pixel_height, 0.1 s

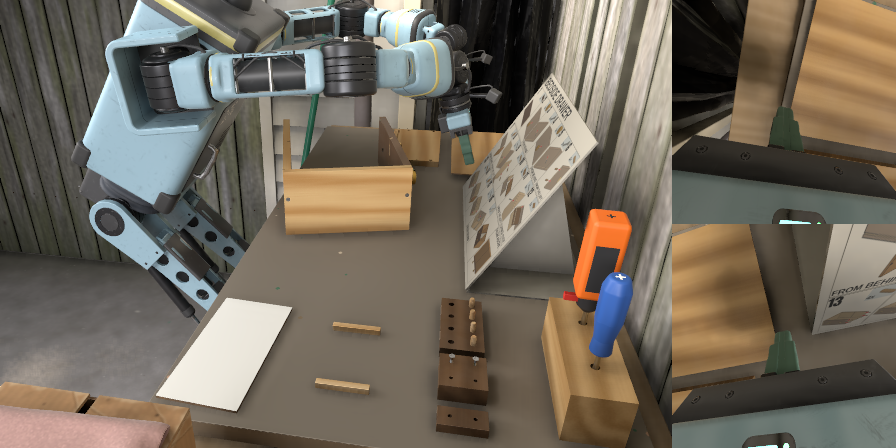R 301 469 1221, 30 95 -6, -18 0 -98, 0. L 365 469 1566, 29 95 -6, -18 -1 -98, 0. Base. Camera 551, 0 46 89, 100 0 0

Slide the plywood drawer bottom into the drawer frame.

R467166059500500501501 L464121059500500501500 B500500500
